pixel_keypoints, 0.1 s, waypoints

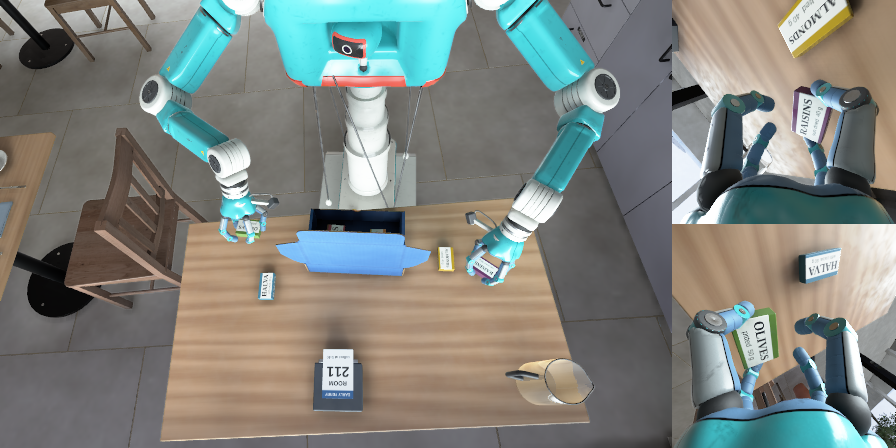R -229 26 928, 0 78 62, -82 36 -44, 60, tips 0 -49 123, 24 0 120, 0 24 120, -46 0 123. L 338 113 866, -28 75 60, -13 -65 75, 54, tips 0 45 123, 23 0 120, 0 -22 119, -44 0 123. Base. Camera 918, -9 -42 -90

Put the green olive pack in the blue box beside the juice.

R428428462451479466434503462t500516498i500500500m500499499r520494497 L672515500637558494649586507t501487499i500500500m500500500r519507497 B500500500
